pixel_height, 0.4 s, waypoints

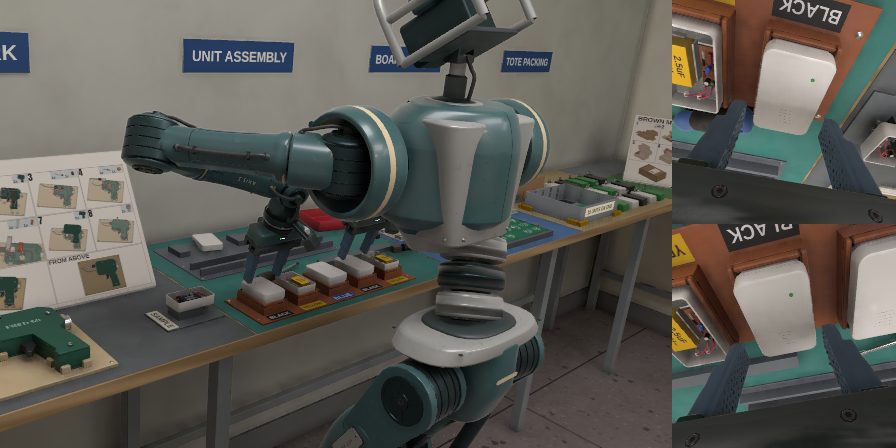R 91 545 1516, -24 94 25, -72 0 -69, 63. L -101 545 1334, -21 95 23, -73 0 -68, 63. Base. Camera 618, 3 30 95, 100 -9 0

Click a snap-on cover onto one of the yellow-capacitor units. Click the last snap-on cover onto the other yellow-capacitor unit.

R325227081497497496503 L236242085503511502503
